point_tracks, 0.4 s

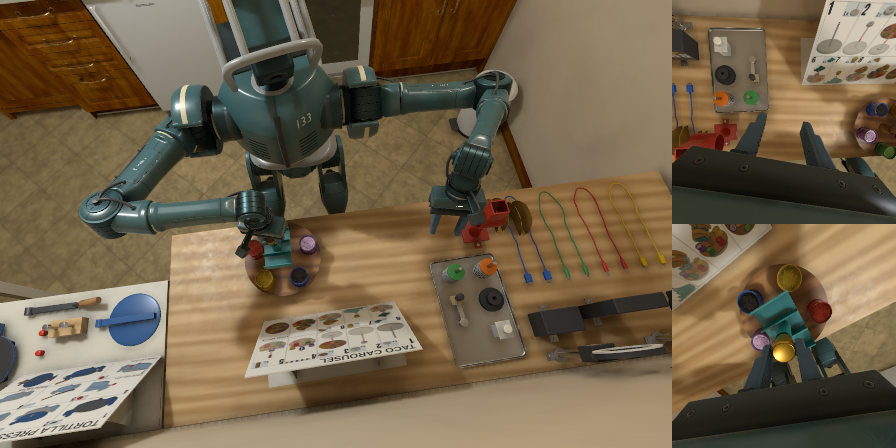R -179 39 936, 3 36 93, -98 -16 9, 31. L 265 13 824, -1 65 76, -100 -8 6, 48. Base. Camera 1920, -2 -36 -93
0: (259.7, 221.3, 0.824)
1: (278.9, 238.5, 0.934)
2: (261.1, 235.6, 0.938)
10: (458.6, 192.7, 0.733)
11: (430.4, 227.2, 0.826)
12: (458.7, 229.5, 0.822)
base: (0.000, 0.000, 0.000)

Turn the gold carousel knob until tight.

0: (259.3, 222.1, 0.823)
1: (273.1, 244.3, 0.928)
2: (265.4, 231.4, 0.942)
10: (458.5, 193.0, 0.733)
11: (430.3, 227.4, 0.826)
12: (458.6, 229.7, 0.822)
